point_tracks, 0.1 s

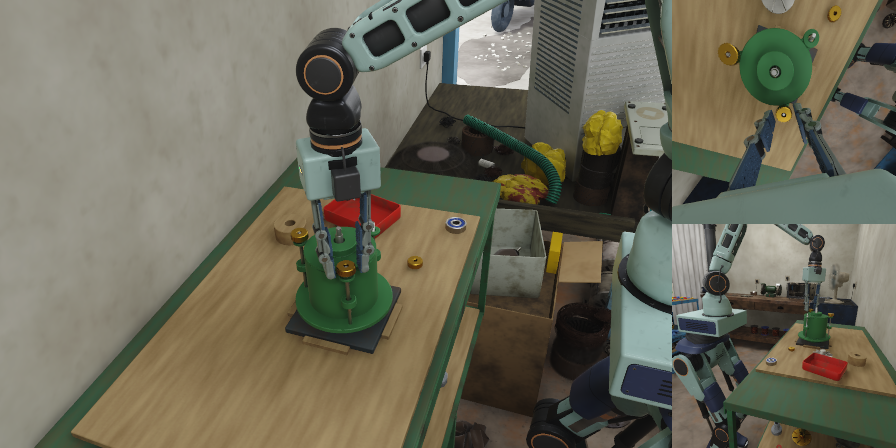R 13 49 815, 7 82 57, 97 -18 14, 35. Base. Camera 683, -7 -82 -57
0: (338.9, 184.7, 0.746)
1: (325.4, 261.6, 0.811)
2: (363.5, 254.2, 0.818)
base: (0.000, 0.000, 0.000)

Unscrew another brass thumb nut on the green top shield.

0: (338.9, 184.7, 0.746)
1: (325.9, 255.3, 0.822)
2: (363.5, 260.5, 0.807)
